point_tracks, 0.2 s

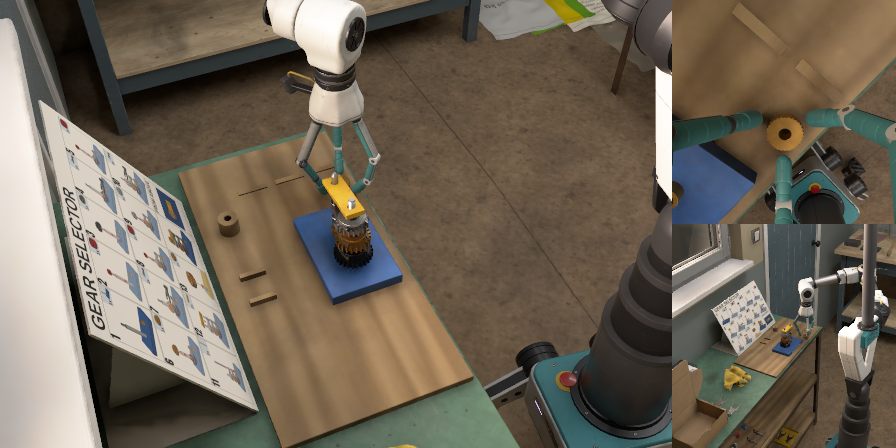R 6 -70 1274, 3 68 73, 85 -41 34, 44, tips 0 -28 200, 25 14 200, -24 14 200. Base. Camera 911, -4 -68 -73
0: (336.4, 123.7, 1.186)
1: (322.1, 188.1, 1.263)
2: (355.2, 172.9, 1.285)
3: (0.000, -0.028, 0.200)
4: (0.025, 0.014, 0.200)
5: (-0.024, 0.014, 0.200)
base: (0.000, 0.000, 0.000)

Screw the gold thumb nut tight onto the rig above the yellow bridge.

0: (336.5, 123.3, 1.187)
1: (324.9, 186.5, 1.265)
2: (352.7, 173.8, 1.284)
3: (0.000, -0.023, 0.200)
4: (0.021, 0.011, 0.199)
5: (-0.019, 0.011, 0.200)
